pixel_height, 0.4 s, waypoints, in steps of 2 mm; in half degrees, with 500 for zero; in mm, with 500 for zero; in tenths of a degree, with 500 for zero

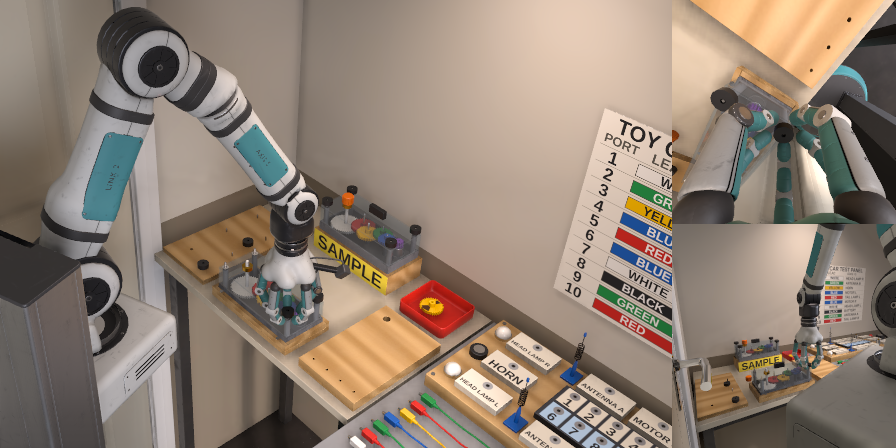R -20 1036 1179, 0 100 0, -92 0 -40, 32, tips 0 -24 146, 23 -7 146, 14 19 147, -14 19 146, -23 -8 147. Base. Camera 1928, 4 58 82, 100 -7 0

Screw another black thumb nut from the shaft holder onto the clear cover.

R287309446501506500488t500507500i495501500m496495500r504495500l507503500
